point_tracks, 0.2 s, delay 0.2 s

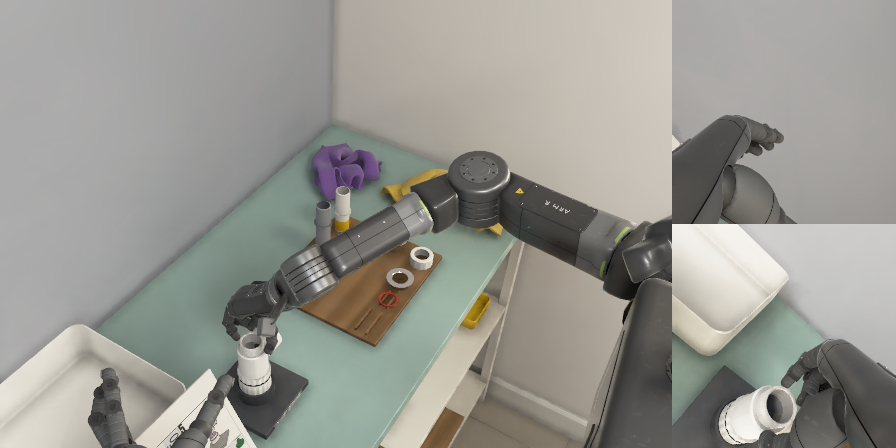R -143 199 1258, -2 75 66, -90 -30 31, 31, tips 15 15 125, 15 79 125, 6 43 74, -10 40 66, -21 40 59. L -172 162 749, 2 -78 62, 100 4 1, 96, tips 15 12 123, 21 -106 124, 4 -106 125, -13 -107 122, -28 -104 102. Base. Camera 1142, 2 -75 -66
0: (246.4, 291.5, 1.179)
1: (263.9, 345.0, 1.250)
2: (238.0, 334.7, 1.266)
3: (0.015, 0.015, 0.125)
4: (0.015, 0.079, 0.125)
5: (0.006, 0.043, 0.074)
6: (-0.010, 0.040, 0.066)
7: (-0.021, 0.040, 0.059)
10: (143.4, 503.6, 0.674)
11: (222.6, 385.1, 0.749)
12: (108.2, 381.1, 0.748)
13: (0.015, 0.012, 0.123)
14: (0.021, -0.106, 0.124)
15: (0.004, -0.106, 0.125)
16: (-0.013, -0.107, 0.122)
17: (-0.028, -0.104, 0.102)
base: (0.000, 0.000, 0.000)

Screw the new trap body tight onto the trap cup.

0: (244.2, 293.4, 1.176)
1: (261.8, 346.0, 1.249)
2: (236.5, 337.4, 1.262)
3: (0.015, 0.017, 0.125)
4: (0.015, 0.076, 0.125)
5: (0.006, 0.044, 0.074)
6: (-0.010, 0.039, 0.066)
7: (-0.021, 0.039, 0.060)
10: (143.2, 503.8, 0.674)
11: (222.4, 385.2, 0.749)
12: (108.0, 381.3, 0.748)
